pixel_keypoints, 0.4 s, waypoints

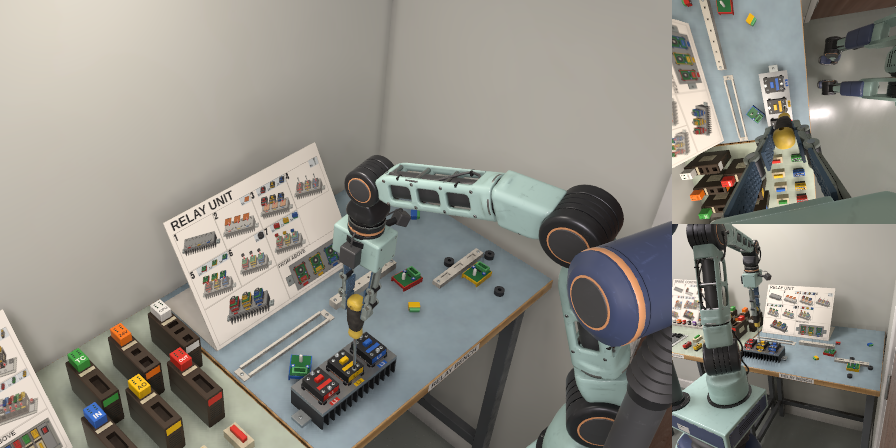R 39 144 1538, -6 76 65, 79 43 -43, 31. Base. Camera 1382, 4 -76 -65

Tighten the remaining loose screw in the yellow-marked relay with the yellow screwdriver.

R526541498516600501525625497
